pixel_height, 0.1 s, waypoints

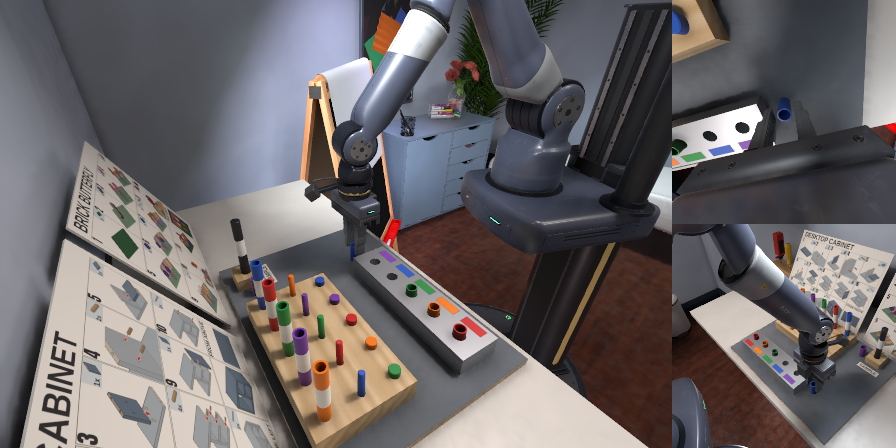R 28 419 600, 0 100 0, -51 0 86, 28. Base. Camera 471, -2 52 85, 100 3 0

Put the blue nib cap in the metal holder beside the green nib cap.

R354244053501500500472 B500501500
